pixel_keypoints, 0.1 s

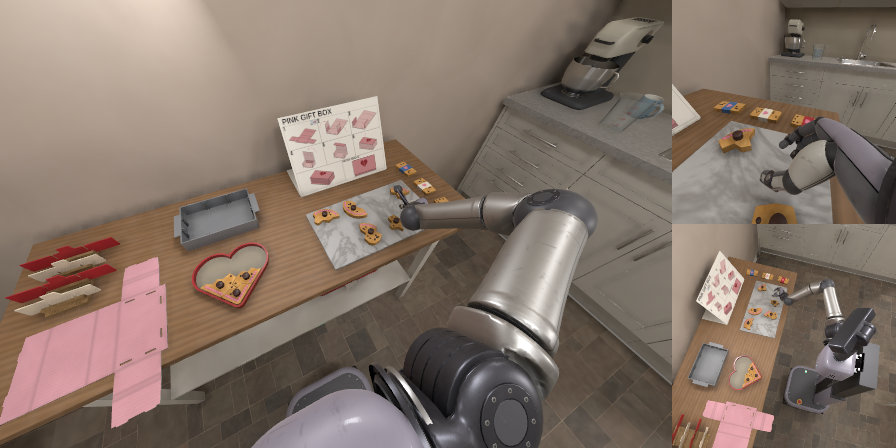R 255 -71 796, -24 -8 97, 94 -27 21, 23, tips 12 15 104, 13 64 105, 5 37 62, -8 34 55. Base. Camera 662, 0 -62 -79

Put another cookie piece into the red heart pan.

R587480489t500500500i500500500m500501500r500500500 B500500500
